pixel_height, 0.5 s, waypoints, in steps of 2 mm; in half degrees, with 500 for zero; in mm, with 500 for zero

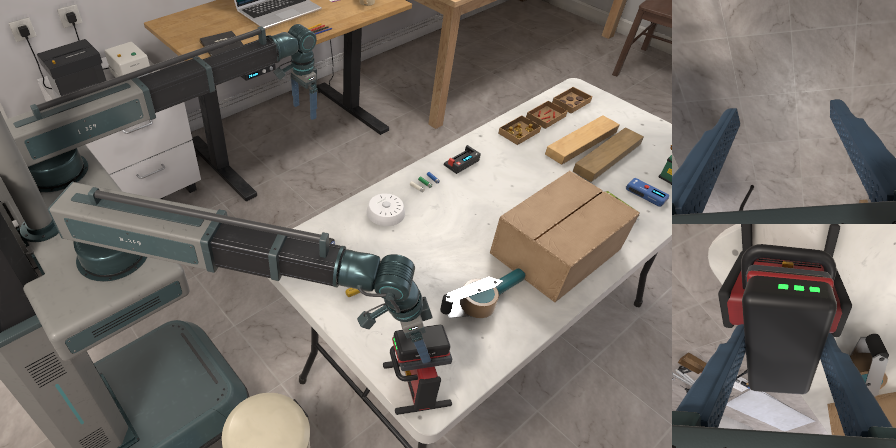R 177 1023 665, 30 95 5, -17 0 99, 60. L -98 1034 1535, 0 100 0, -62 0 78, 80. Camera 1938, 0 71 70, 100 0 0

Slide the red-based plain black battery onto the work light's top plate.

R423342458500500500490 L304108451
